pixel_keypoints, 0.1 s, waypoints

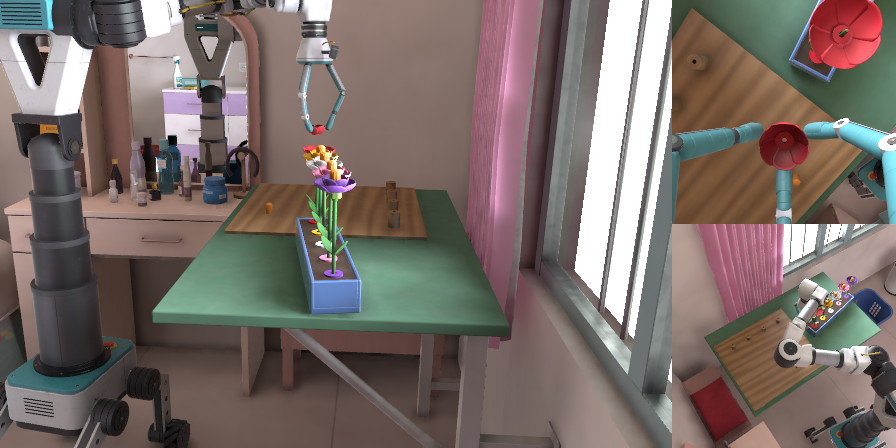R -49 -236 1522, 1 97 26, -100 3 -7, 43, tips 0 -28 199, 24 14 199, -24 14 199. Base. Camera 1253, 2 -96 -28

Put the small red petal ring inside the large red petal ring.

R479273444490354436471354452t500503500i497499499m503498499 B499500500
